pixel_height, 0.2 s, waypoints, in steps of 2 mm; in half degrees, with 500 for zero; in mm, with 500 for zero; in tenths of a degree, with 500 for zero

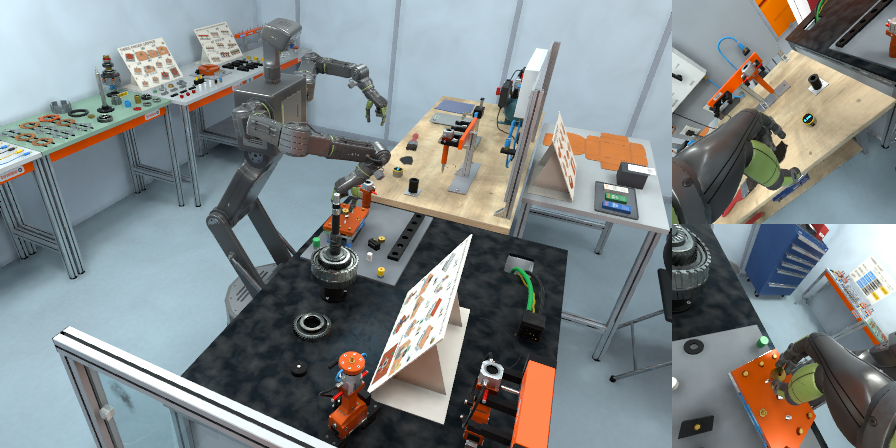R 57 845 1422, -1 100 -1, -99 -1 -16, 16, tips 17 31 124, 23 63 126, 6 60 125, -10 43 56, -22 42 51. L 200 768 2072, 0 100 0, -84 0 54, 34, tips 15 -13 124, 15 -80 125, 6 -43 74, -10 -40 66, -21 -39 60. Base. Camera 1834, 2 54 84, 100 -3 0

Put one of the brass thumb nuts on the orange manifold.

R345210491500495500485t502516495i499489496m500495498r500500500l500500500 L375120533500500500501t500500500i501501499m500500500r500500500l500500500 B500500500
